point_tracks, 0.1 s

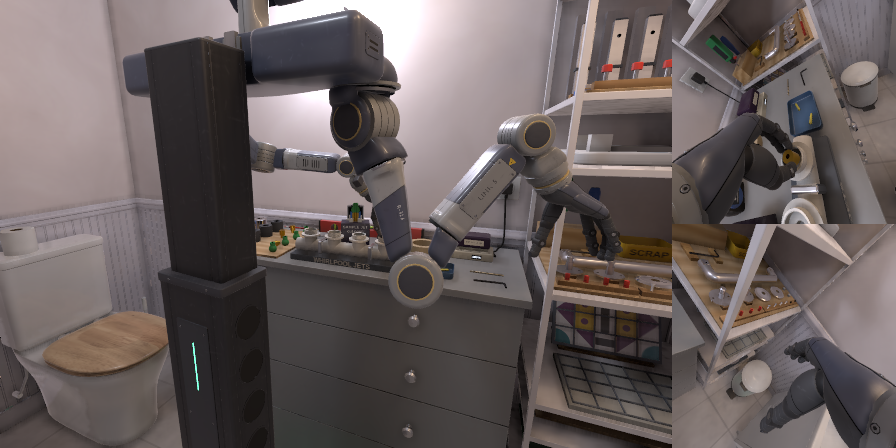R 426 50 633, 0 97 24, 100 0 2, 96, tips 15 -12 123, 21 106 124, 4 106 125, -13 107 122, -28 104 102. L 155 26 1059, 1 97 24, -100 0 7, 20, tips 16 -29 124, 24 -63 125, 7 -66 125, -10 -42 57, -22 -41 51. Base. Camera 388, -1 -97 -24
0: (576.2, 185.5, 0.604)
1: (534.1, 250.2, 0.632)
2: (595.9, 250.0, 0.634)
3: (0.015, -0.012, 0.123)
4: (0.021, 0.106, 0.124)
5: (0.004, 0.106, 0.125)
6: (-0.013, 0.107, 0.122)
7: (-0.028, 0.104, 0.102)
10: (385.7, 192.8, 1.031)
11: (378.4, 231.2, 1.061)
12: (391.4, 231.3, 1.058)
13: (0.016, -0.029, 0.124)
14: (0.024, -0.063, 0.125)
15: (0.007, -0.066, 0.125)
16: (-0.010, -0.042, 0.057)
17: (-0.022, -0.041, 0.051)
base: (0.000, 0.000, 0.000)

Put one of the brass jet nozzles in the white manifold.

0: (576.1, 185.5, 0.604)
1: (534.1, 250.2, 0.632)
2: (595.9, 250.0, 0.634)
10: (384.5, 188.7, 1.029)
11: (373.0, 227.3, 1.059)
12: (393.8, 227.3, 1.057)
13: (0.015, -0.015, 0.125)
14: (0.024, -0.077, 0.125)
15: (0.006, -0.075, 0.125)
16: (-0.010, -0.042, 0.060)
17: (-0.022, -0.040, 0.055)
